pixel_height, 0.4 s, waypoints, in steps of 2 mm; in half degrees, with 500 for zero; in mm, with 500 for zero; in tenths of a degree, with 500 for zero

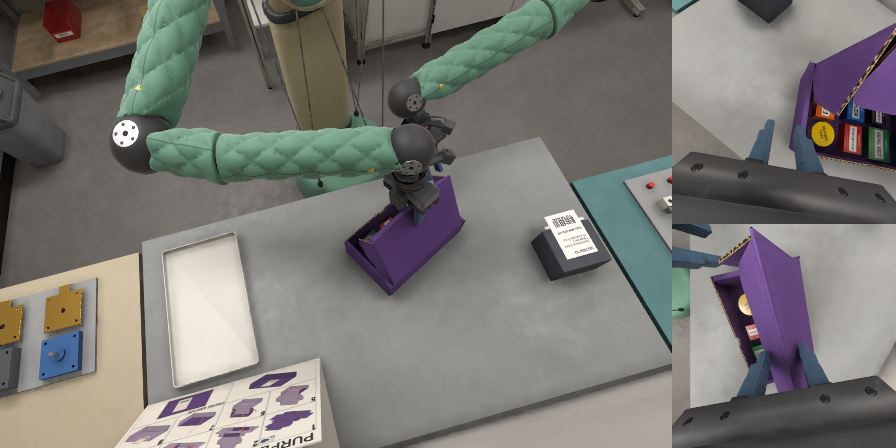R 105 763 365, 10 99 -11, 65 -15 -74, 40. L 183 842 518, 36 83 -42, -76 0 -66, 27. Base. Camera 1802, -7 91 41, 100 8 0

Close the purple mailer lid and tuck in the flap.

R401209507480500482498 L465149494506513492497 B500500499
